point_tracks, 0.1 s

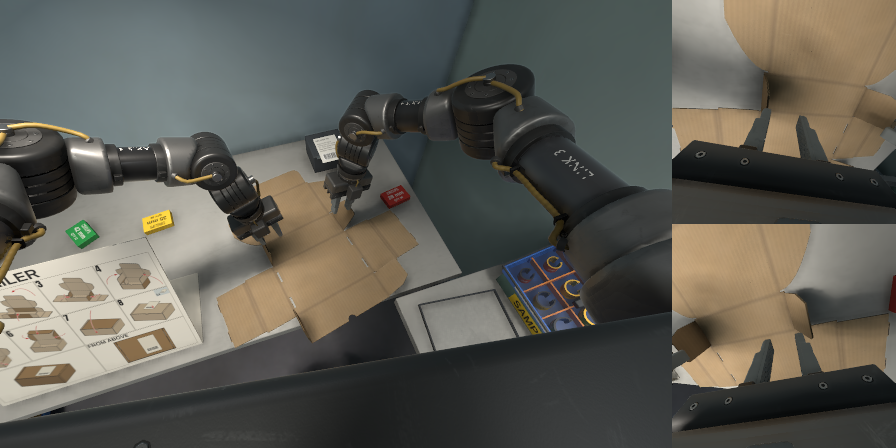R 15 -47 809, -16 60 79, 88 -27 39, 31. L -169 30 760, 16 46 87, 88 -46 9, 36. Base. Head -9 57. Camera 756, 0 -54 -84
0: (349.1, 173.9, 0.714)
1: (332.1, 208.2, 0.799)
2: (348.4, 203.5, 0.818)
10: (250.2, 211.6, 0.656)
11: (279.1, 229.6, 0.763)
12: (259.4, 239.8, 0.758)
base: (0.000, 0.000, 0.000)
head: (-0.149, 1.001)

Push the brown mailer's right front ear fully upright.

0: (359.0, 176.2, 0.697)
1: (338.3, 212.2, 0.780)
2: (364.3, 203.5, 0.807)
10: (257.4, 218.2, 0.632)
11: (288.4, 233.3, 0.745)
12: (255.3, 248.8, 0.732)
